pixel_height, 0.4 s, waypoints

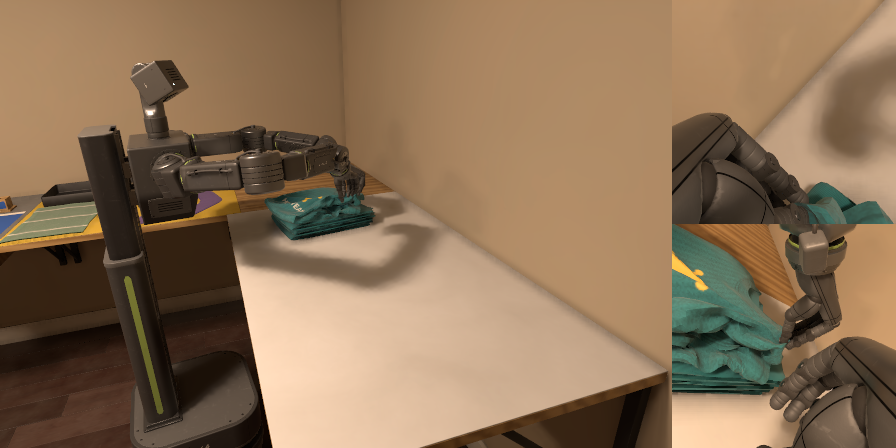R 6 429 1325, 4 99 13, 31 -14 94, 26, tips 12 20 104, 18 59 106, 4 58 105, -10 59 102, -23 61 92. L 59 471 1490, 8 100 1, -99 8 -15, 0, tips 13 -30 103, 18 -39 104, 3 -37 105, -10 -38 103, -23 -40 92. Base. Camera 601, -2 37 93, 100 5 0

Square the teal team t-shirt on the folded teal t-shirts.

R343195171500500500499t500500500l500500500 L360197111500495503500t504472486i497517491m502507496r500500500l500500500 B500500500
